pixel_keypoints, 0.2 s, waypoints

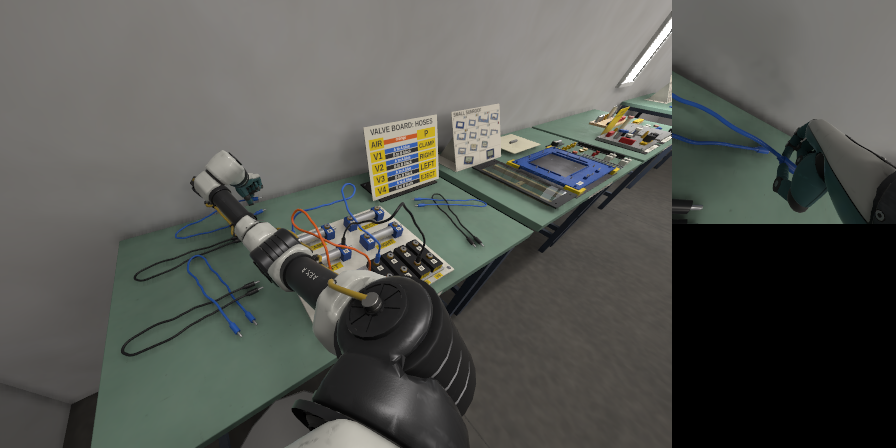R -296 -81 822, 18 69 70, -22 -66 71, 2, tips 18 35 106, 18 57 108, 7 45 62, -10 42 56, -22 41 50. Base. Head -64 40. Camera 588, 4 -75 -66

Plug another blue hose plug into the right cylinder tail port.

R395398445413446458413442449t501509495i502489493m500500500r500501500l500500500 B500500500
